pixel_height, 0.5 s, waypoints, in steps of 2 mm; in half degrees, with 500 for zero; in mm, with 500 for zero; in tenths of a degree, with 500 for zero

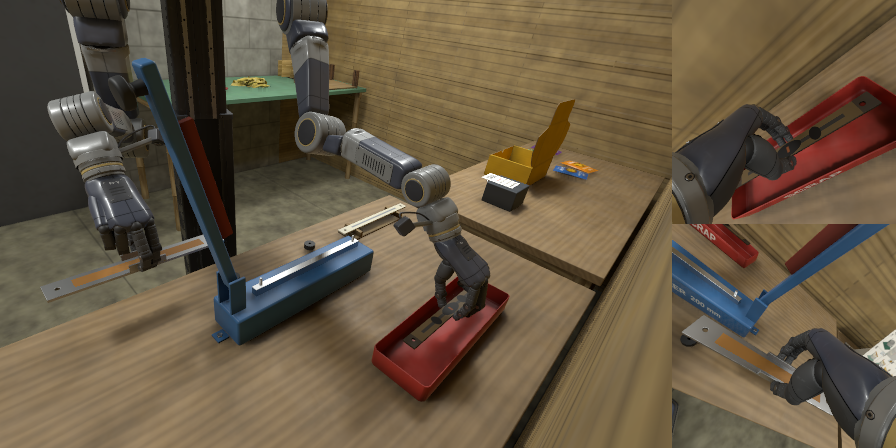R -289 393 519, 0 100 0, 71 0 -71, 32, tips 15 22 124, 24 69 125, 7 69 125, -10 43 56, -22 42 51. L 270 460 526, 3 100 -3, -72 5 69, 19, tips 14 -25 124, 24 -59 125, 7 -59 126, -10 -43 56, -22 -42 51. Base. Camera 1325, 5 50 87, 99 -10 0

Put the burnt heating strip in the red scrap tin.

R141255467500500500485t503537486i498480494m499482493r500499500l501499501 L447322414500500500486t501484496i499507497m499508497r500500500l500500500 B500500500
